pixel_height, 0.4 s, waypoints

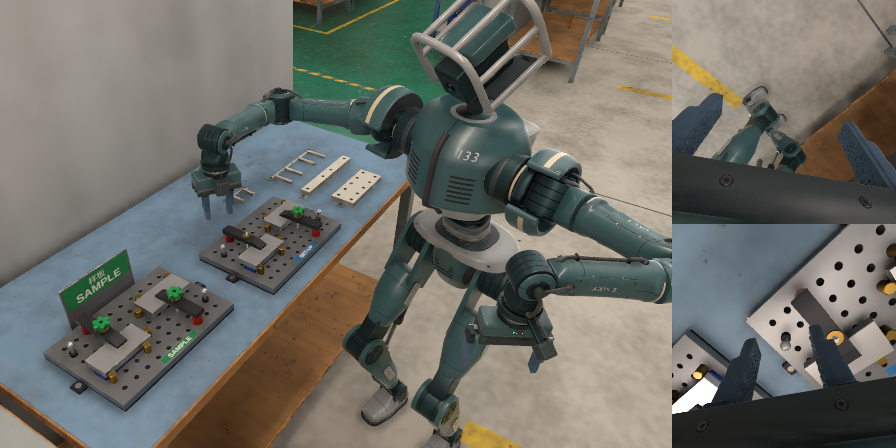R -261 805 1117, -4 100 3, 86 2 51, 47. L 322 746 612, 0 100 0, -100 0 1, 110. Base. Camera 941, 3 60 80, 100 -5 0

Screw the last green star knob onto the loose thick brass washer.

R211185121500551505500 L498362194500500500500 B500500500
